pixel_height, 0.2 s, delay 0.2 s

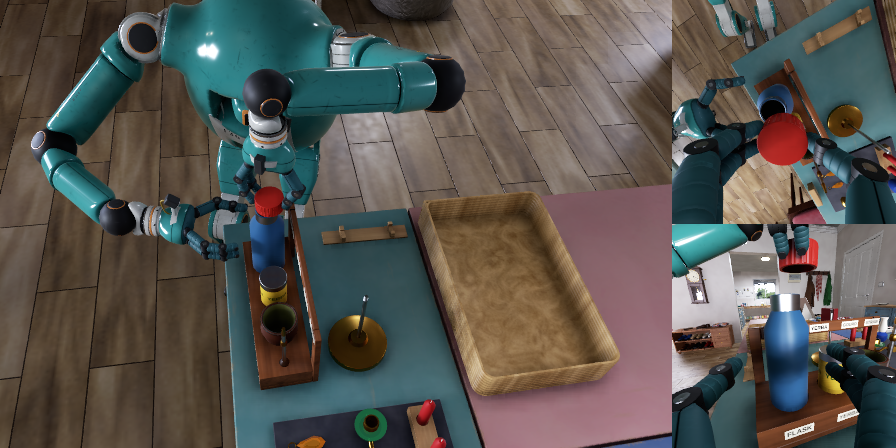R -145 919 718, 100 0 -6, -6 -1 -100, 92, tips 0 -55 145, 12 54 147, -12 54 147. L -70 789 690, -1 100 0, 93 0 -35, 43, tips 0 30 145, 12 -29 146, -12 -31 147. Base. Camera 1069, 5 78 63, 100 -6 0

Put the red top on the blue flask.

R235227150500500500501t500499500i500500500m500500500 L262196274500496501485t500477493i500517496m500520495 B500500500
